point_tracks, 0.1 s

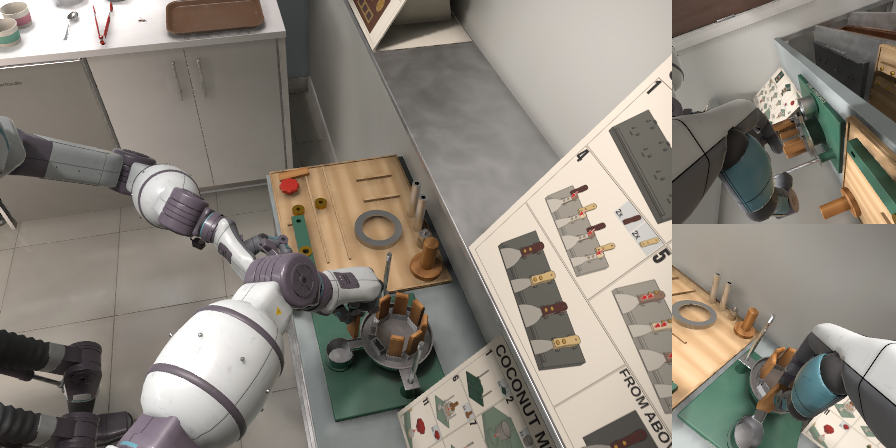R 34 167 977, 7 61 79, 93 -33 18, 0, tips 22 46 153, 25 71 155, 9 55 79. L -86 78 1099, 94 2 34, -22 -73 64, 19, tips 24 -31 133, 25 -85 136, 8 -54 93. Base. Camera 1027, 2 -65 -76
0: (350.7, 278.4, 0.883)
1: (348.5, 314.4, 0.975)
2: (358.4, 310.5, 0.979)
3: (0.022, 0.046, 0.153)
4: (0.025, 0.071, 0.155)
5: (0.009, 0.055, 0.079)
10: (236.4, 261.0, 1.058)
11: (292.4, 253.3, 1.111)
12: (295.5, 267.7, 1.086)
13: (0.024, -0.031, 0.133)
14: (0.025, -0.085, 0.136)
15: (0.008, -0.054, 0.093)
base: (0.000, 0.000, 0.000)

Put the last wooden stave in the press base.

0: (373.0, 287.9, 0.876)
1: (368.5, 324.1, 0.967)
2: (377.9, 319.3, 0.972)
3: (0.023, 0.056, 0.150)
4: (0.026, 0.062, 0.152)
5: (0.009, 0.055, 0.078)
10: (246.7, 224.8, 1.091)
11: (296.2, 227.6, 1.163)
12: (299.4, 240.7, 1.138)
13: (0.024, -0.030, 0.133)
